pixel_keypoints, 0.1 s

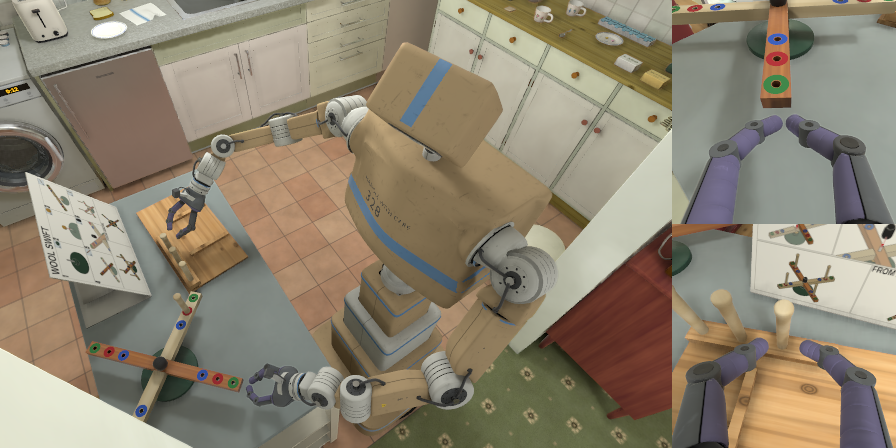R -507 20 1226, -53 84 13, -75 -53 39, 30, tips 0 -23 146, 0 23 146. L -213 410 992, -82 20 54, 21 -78 59, 2, tips 0 10 146, 0 -9 147. Base. Camera 1100, 1 -60 -80

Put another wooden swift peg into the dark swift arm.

R358460499345515498334500501t500500500i500500501 L451740500416733498415742502t500500500i500500500 B500500500
